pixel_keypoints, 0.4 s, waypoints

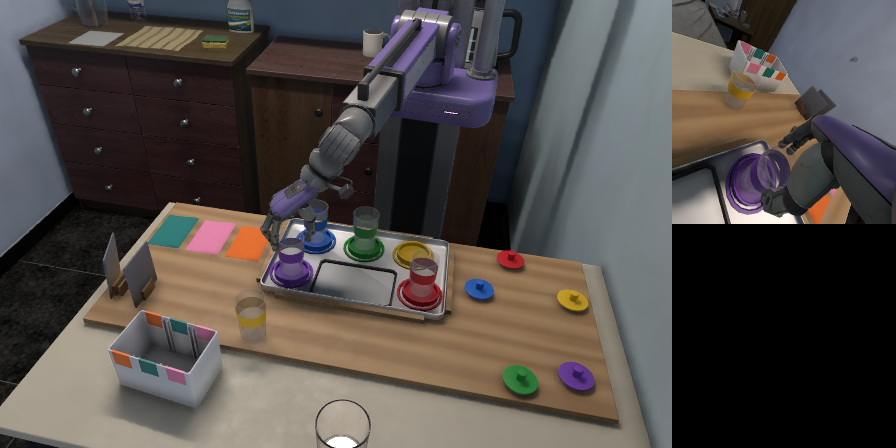R -98 34 1134, -3 80 60, -94 19 -29, 59, tips 15 8 123, 24 82 123, 6 82 123, -8 29 65, -17 31 57. Base. Camera 1662, 2 -80 -60

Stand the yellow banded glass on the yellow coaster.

R448440472472507477428520471t500494499i500510499m500511500r499501509l499501511 B500500500
